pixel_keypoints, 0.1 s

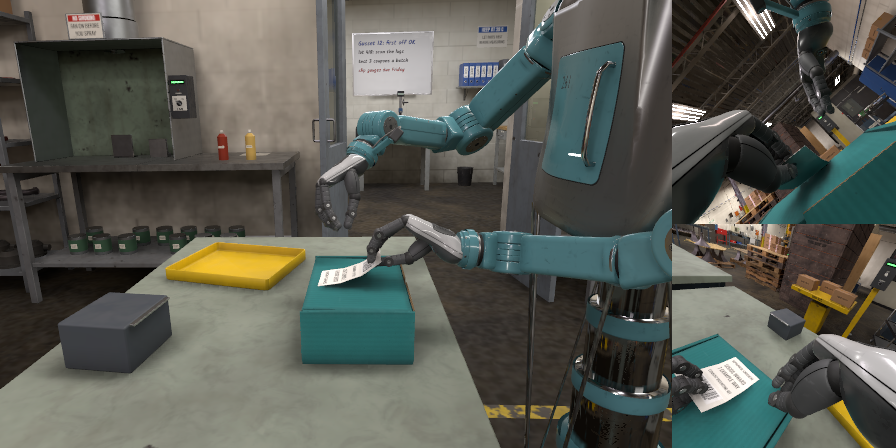R 11 -3 860, 11 98 -18, -97 7 -22, 5, tips 15 37 124, 21 57 125, 4 57 125. L 68 59 775, -84 52 17, 54 82 19, 0, tips 15 -42 123, 21 -52 124, 4 -54 124. Base. Camera 370, -2 -97 -25

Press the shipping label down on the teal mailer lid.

R495419449507514447498515448t500500500i500499500m500499500 L603506504545568504538554504t501491497i499508496m500503498 B500500500
